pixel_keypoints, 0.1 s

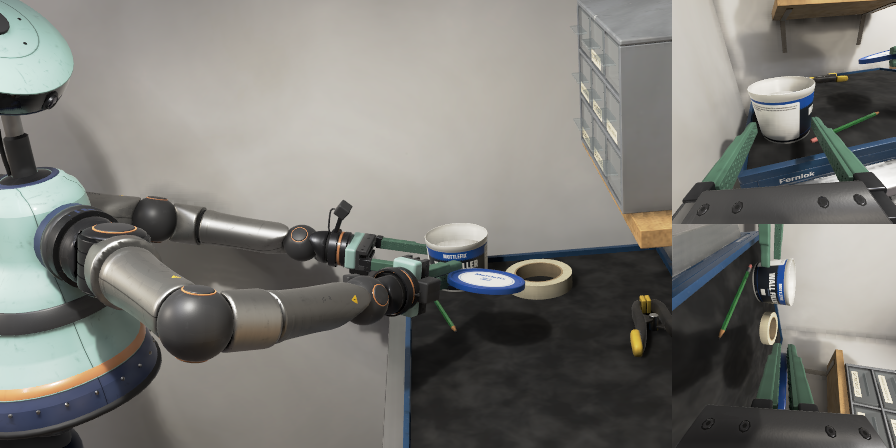R 181 74 1495, 63 -13 77, 6 -97 -22, 9. L 158 64 1727, 97 13 -21, -24 38 -90, 80. Camera 1580, -12 -93 -35

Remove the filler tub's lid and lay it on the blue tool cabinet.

R572609477625608471627589473 L522539500
